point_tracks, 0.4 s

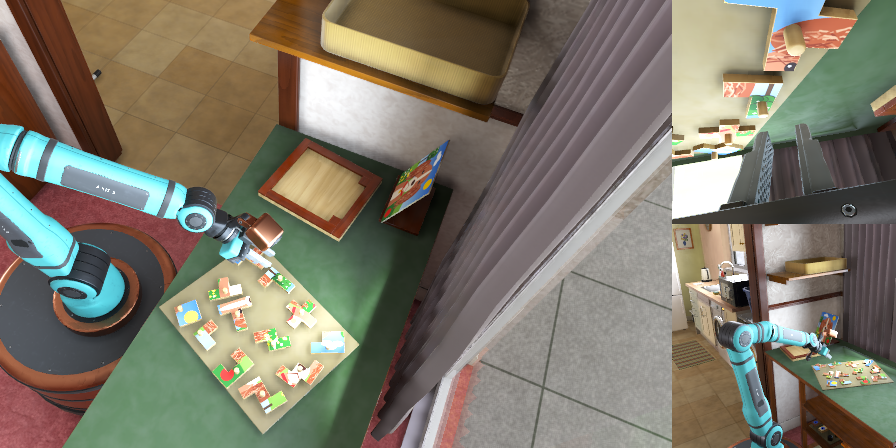R -174 86 1306, 65 53 54, 23 -82 53, 22. Camera 1239, 8 -53 -84
0: (230.4, 232.1, 1.241)
1: (263.9, 263.9, 1.295)
2: (268.8, 249.9, 1.317)

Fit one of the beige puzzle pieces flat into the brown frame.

0: (234.5, 244.4, 1.242)
1: (269.2, 275.5, 1.291)
2: (274.2, 261.3, 1.313)
